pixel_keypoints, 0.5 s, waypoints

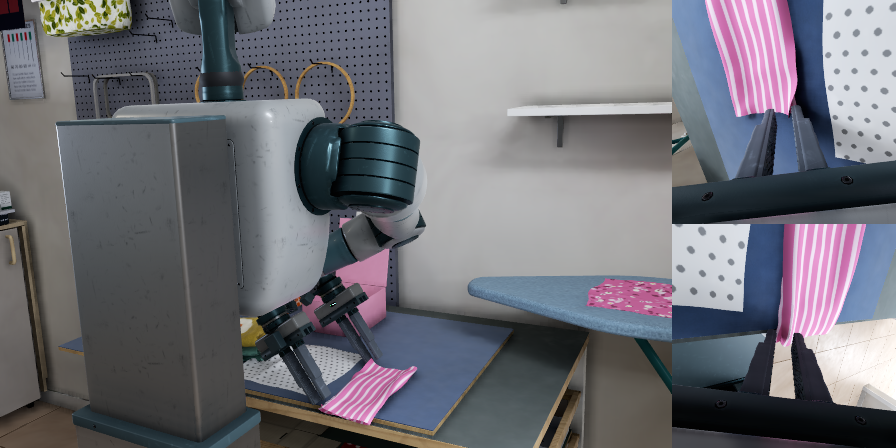R -35 356 1378, 52 84 -14, 68 -51 -53, 20. L 86 313 1565, 53 84 -13, -67 51 53, 20. Base. Camera 657, -4 -98 -20

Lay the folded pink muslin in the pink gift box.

R444670506467749507480739507 L500624506521693506533683506 B500500500
